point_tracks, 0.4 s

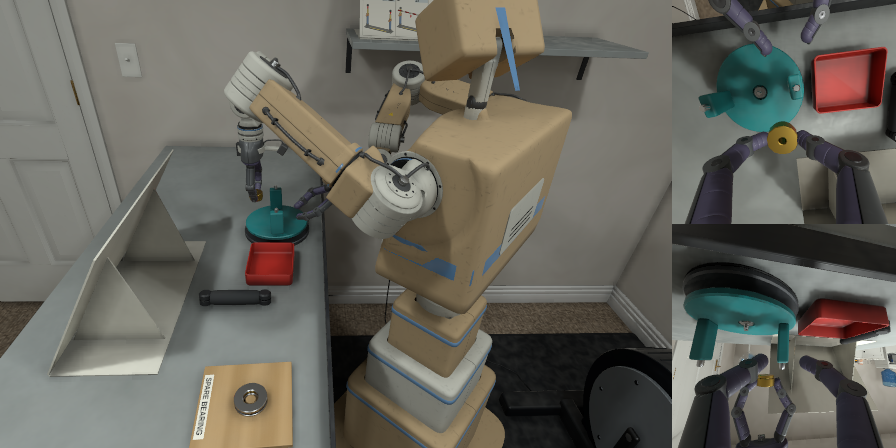R -92 -36 1067, -87 48 11, 19 54 -82, 35, tips 0 -26 146, 0 26 147. L -205 -80 1050, -3 84 55, -3 54 -84, 28, tips 0 21 145, 0 -24 146. Base. Camera 653, 4 -84 -54
0: (339.9, 186.2, 1.053)
1: (298.3, 203.7, 1.089)
2: (300.9, 214.6, 1.044)
3: (0.000, -0.026, 0.146)
4: (0.000, 0.026, 0.147)
10: (251.0, 147.6, 0.985)
11: (252.8, 196.3, 1.030)
12: (256.5, 187.3, 1.070)
13: (0.000, 0.021, 0.145)
14: (0.000, -0.024, 0.146)
base: (0.000, 0.000, 0.000)

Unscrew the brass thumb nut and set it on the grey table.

0: (339.7, 186.1, 1.053)
1: (298.1, 203.6, 1.089)
2: (300.8, 214.5, 1.043)
3: (0.000, -0.027, 0.147)
10: (229.3, 182.7, 0.982)
11: (234.4, 228.3, 1.034)
12: (234.1, 221.3, 1.061)
13: (0.000, -0.009, 0.129)
14: (0.000, 0.022, 0.119)
